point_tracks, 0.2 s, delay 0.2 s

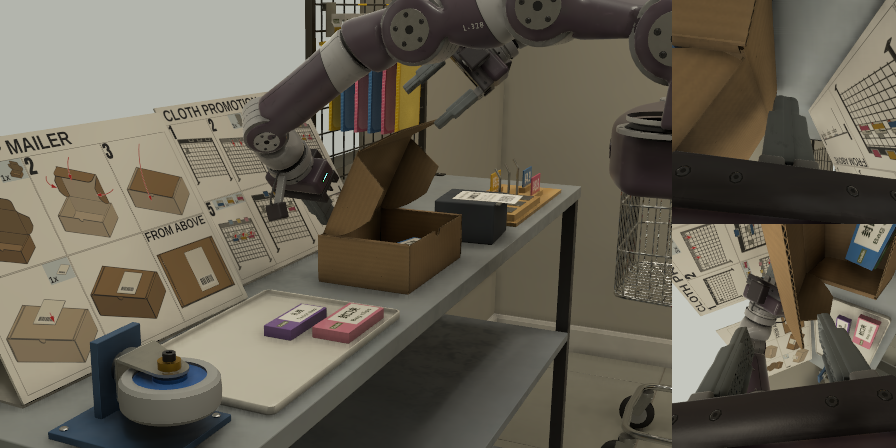R 138 -183 1383, -75 65 11, 63 76 -16, 62. L -15 -16 1464, 38 56 73, -83 -13 54, 0. Base. Camera 415, 0 -97 -23
0: (486.7, 49.1, 1.370)
1: (408.5, 82.4, 1.390)
2: (443.3, 122.2, 1.377)
10: (294.4, 167.9, 1.376)
11: (320.4, 212.4, 1.469)
12: (330.7, 214.0, 1.459)
base: (0.000, 0.000, 0.000)

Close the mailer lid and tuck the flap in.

0: (460.3, 44.0, 1.391)
1: (383.4, 76.6, 1.410)
2: (417.4, 115.9, 1.398)
10: (294.4, 167.9, 1.376)
11: (320.3, 212.4, 1.470)
12: (330.6, 214.0, 1.459)
